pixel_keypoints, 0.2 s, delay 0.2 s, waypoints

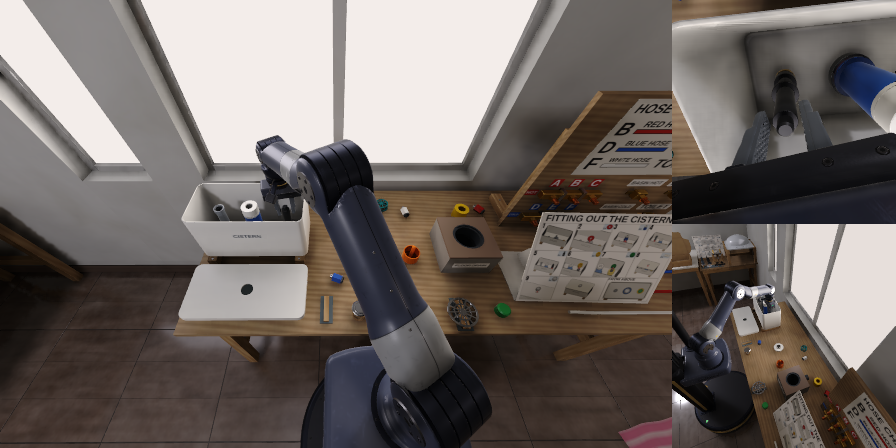R -162 -46 834, 1 63 78, -98 16 -12, 34. Base. Camera 802, 0 -63 -78

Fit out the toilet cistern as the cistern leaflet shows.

R443436500454469514445487485 B500501500
